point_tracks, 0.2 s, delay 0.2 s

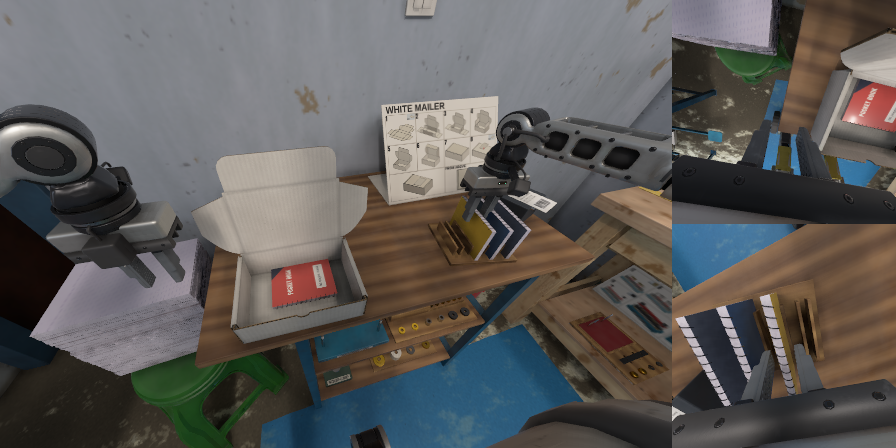R 341 -21 550, 0 74 67, -100 4 -5, 27. L -272 81 351, 0 75 67, 97 -16 18, 33. Base. Head -15 42. Camera 1288, 0 -74 -67
0: (497.6, 170.2, 0.469)
1: (483.2, 213.9, 0.551)
2: (464.5, 214.7, 0.549)
10: (110.3, 215.9, 0.271)
11: (179.8, 271.3, 0.356)
12: (142.5, 278.0, 0.346)
base: (0.000, 0.000, 0.000)
head: (-0.261, 0.733)

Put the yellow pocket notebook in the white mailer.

0: (497.3, 170.2, 0.470)
1: (482.0, 213.9, 0.551)
2: (465.3, 214.6, 0.549)
10: (110.5, 215.9, 0.271)
11: (179.9, 271.2, 0.356)
12: (142.6, 278.0, 0.347)
